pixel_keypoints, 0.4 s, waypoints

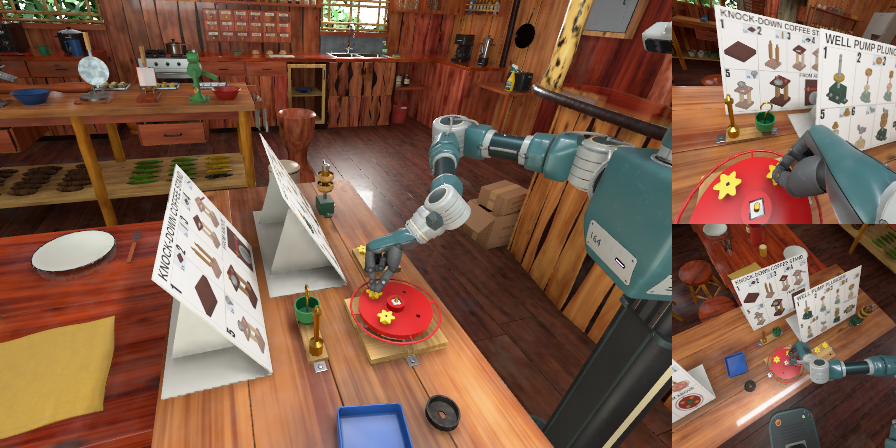R 85 131 760, -21 97 13, -94 -23 25, 0, tips 18 41 124, 17 51 125, 7 45 63, -10 43 56, -22 42 51. Base. Camera 593, 4 -85 -52

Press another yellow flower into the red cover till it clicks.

R550511503542592502533590502t497509497i501491497m500500501r501500501l500500500 B500500500
